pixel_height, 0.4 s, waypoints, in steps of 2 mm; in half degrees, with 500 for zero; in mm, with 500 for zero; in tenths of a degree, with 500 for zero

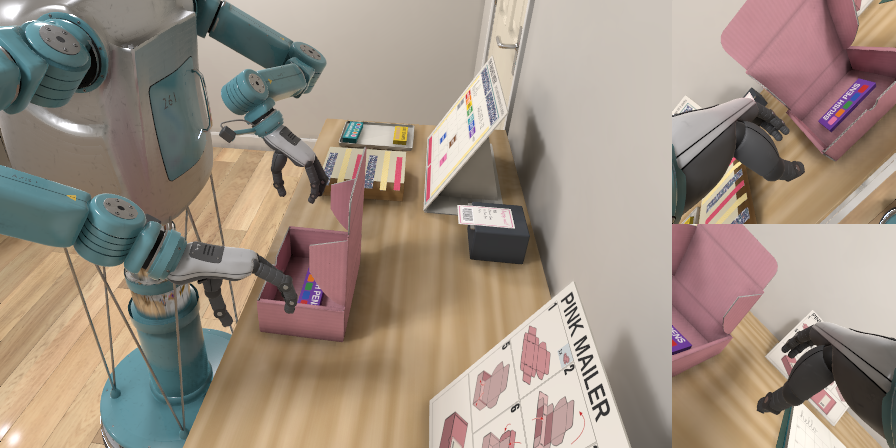R -108 513 553, 35 94 1, 94 -35 2, 80, tips 15 -1 125, 21 94 125, 4 94 125. L -76 549 933, 0 100 0, -96 0 29, 49, tips 15 -15 124, 21 -79 126, 4 -79 126. Base. Camera 1489, 0 56 83, 100 -1 0

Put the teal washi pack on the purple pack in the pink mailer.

R256308488500500500501t500500500i500500500m501500500 L314162467501502500501t500500500i500501500m500500500 B500500500
